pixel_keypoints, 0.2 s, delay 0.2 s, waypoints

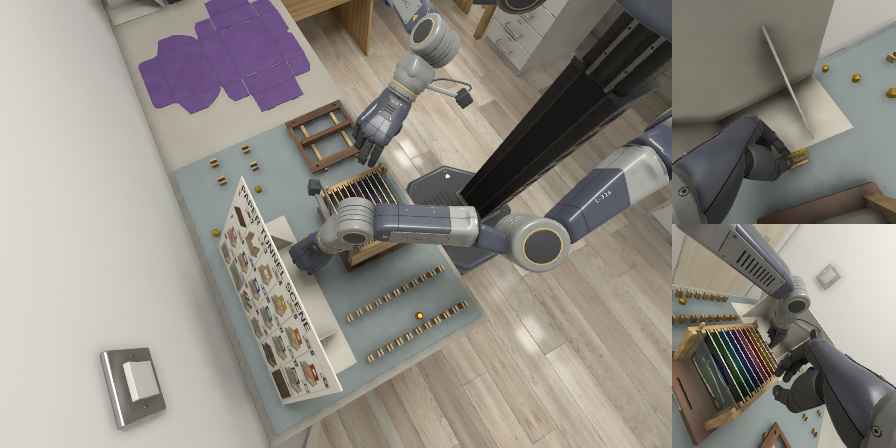R 77 -147 676, -22 42 88, -55 69 -47, 11, tips 16 34 124, 24 60 125, 6 60 125, -10 40 66, -21 39 60. L -63 60 761, 3 8 100, 84 -54 2, 0, tips 15 -42 124, 16 -55 125, 6 -44 65, -10 -40 58, -21 -40 52. Base. Camera 813, -1 -33 -94

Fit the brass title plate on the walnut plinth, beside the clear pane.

R554336502538388504529403500t500500500i500500500m500500500r500500499l500500500 L466534488477531490470537490t501489496i502511496m500500498r500500500l501500500 B500500501
